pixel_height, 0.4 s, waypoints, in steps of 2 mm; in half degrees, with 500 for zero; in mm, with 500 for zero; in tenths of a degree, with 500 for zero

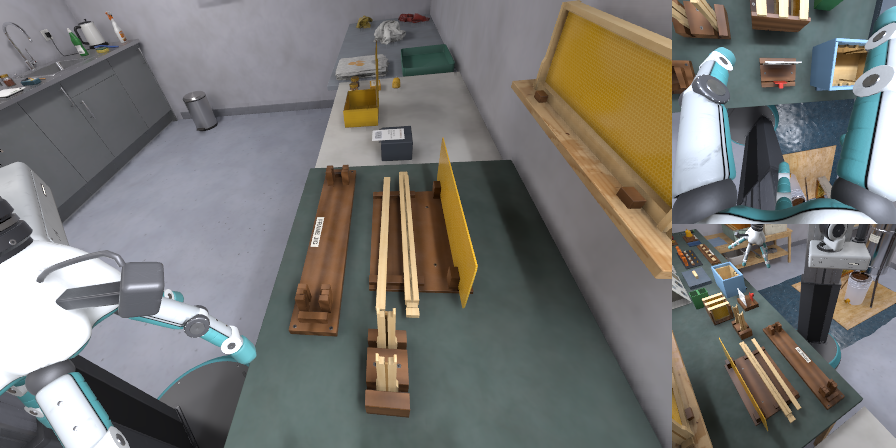R -192 247 64, 16 95 -26, -86 1 -50, 158, tips 0 -90 147, 113 -37 129, 53 73 147, -53 73 147, -113 -37 129. Base. Camera 1445, -9 69 71, 99 13 0

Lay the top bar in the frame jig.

R134409599t500500500i499501500l501501500 B550532500
